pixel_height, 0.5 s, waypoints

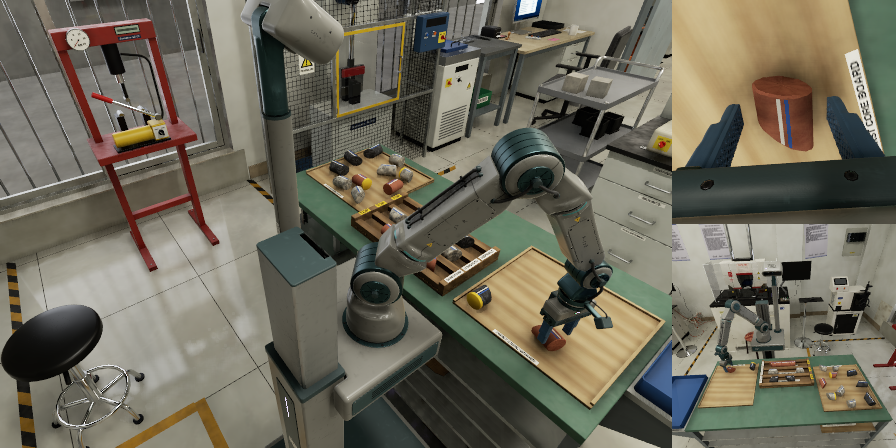R 543 825 621, 0 100 -1, -95 0 -32, 68. Base. Camera 886, -1 60 80, 100 1 0

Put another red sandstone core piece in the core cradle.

R552336044501500499500 B500500500
